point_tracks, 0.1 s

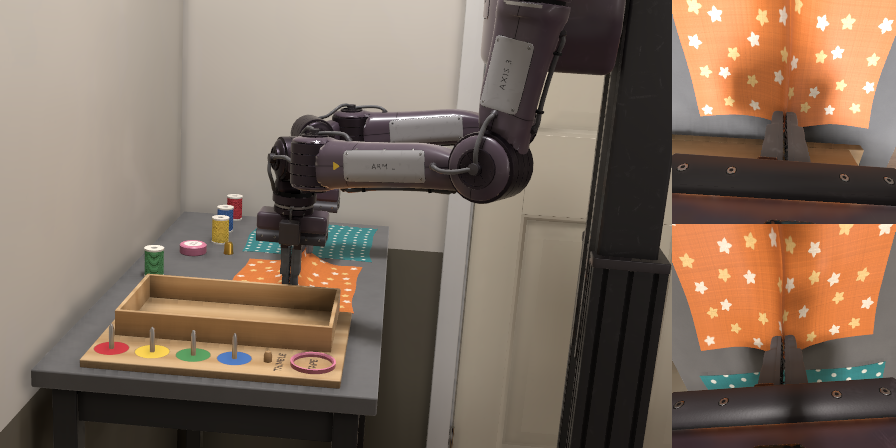R -55 41 1729, -6 97 25, -99 -9 9, 2. L -75 96 1516, -6 96 26, 99 9 -8, 2. Base. Camera 522, 6 -97 -26
0: (308.8, 182.0, 1.698)
1: (311.1, 245.5, 1.728)
2: (299.4, 244.4, 1.730)
10: (292.7, 210.9, 1.484)
11: (295.5, 282.6, 1.515)
12: (282.1, 281.4, 1.517)
base: (0.000, 0.000, 0.000)

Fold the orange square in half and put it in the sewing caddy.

0: (311.4, 158.2, 1.686)
1: (312.3, 222.5, 1.717)
2: (301.3, 221.3, 1.718)
10: (295.7, 184.0, 1.473)
11: (296.3, 256.6, 1.504)
12: (284.1, 255.3, 1.506)
